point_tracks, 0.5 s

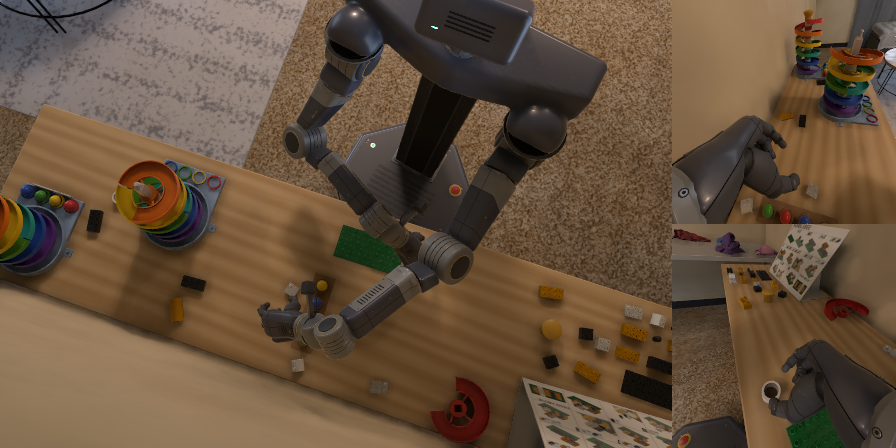R 250 64 1470, 40 -7 92, 51 84 -16, 27, tips 15 17 124, 15 76 125, 7 43 74, -10 40 66, -21 39 60. L -134 186 1263, -8 -25 96, 97 -24 2, 27, tips 15 -17 125, 15 -76 126, 6 -43 74, -10 -40 66, -22 -39 60. Base. Camera 2250, 0 -21 -98
0: (415.1, 251.5, 1.361)
1: (421.8, 239.2, 1.474)
2: (431.2, 253.9, 1.467)
3: (0.015, 0.017, 0.124)
4: (0.015, 0.076, 0.125)
5: (0.007, 0.043, 0.074)
6: (-0.010, 0.040, 0.066)
7: (-0.021, 0.039, 0.060)
10: (277.0, 324.5, 1.147)
11: (287.8, 299.8, 1.263)
12: (268.3, 304.7, 1.262)
13: (0.015, -0.017, 0.125)
14: (0.015, -0.076, 0.126)
15: (0.006, -0.043, 0.074)
16: (-0.010, -0.040, 0.066)
17: (-0.022, -0.039, 0.060)
base: (0.000, 0.000, 0.000)

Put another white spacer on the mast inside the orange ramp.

0: (417.5, 252.4, 1.410)
1: (423.3, 239.5, 1.524)
2: (433.4, 255.5, 1.516)
3: (0.015, 0.013, 0.124)
4: (0.015, 0.079, 0.125)
10: (277.0, 324.5, 1.147)
11: (287.9, 299.9, 1.263)
12: (268.4, 304.8, 1.262)
14: (0.015, -0.075, 0.126)
17: (-0.021, -0.039, 0.060)
